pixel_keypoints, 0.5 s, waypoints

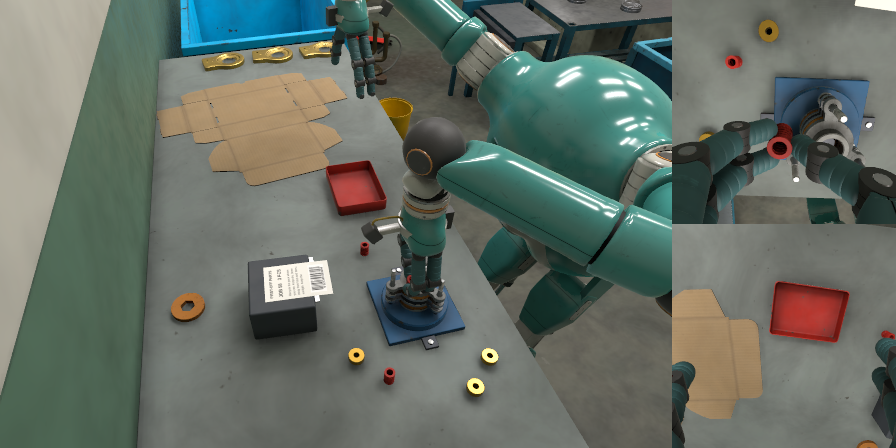R 28 -302 946, 1 72 70, 39 64 -66, 126, tips 0 -75 146, 12 74 147, -12 74 147. L 116 81 713, 1 72 69, -22 -67 70, 7, tips 0 12 144, 12 -13 146, -12 -10 146. Base. Camera 715, -1 -72 -70

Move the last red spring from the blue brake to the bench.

R513182500 L610607469595673469600690476t500493497i500506498m500505498 B500500500
